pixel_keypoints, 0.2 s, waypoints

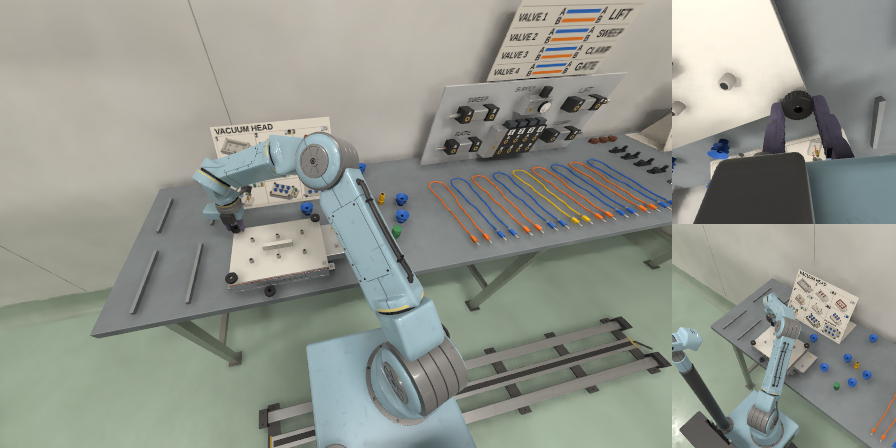R -306 10 716, 0 67 75, -100 -2 1, 29. Base. Camera 624, 0 -66 -75

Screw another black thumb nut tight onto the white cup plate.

R390463498409506494398503502 B500501500
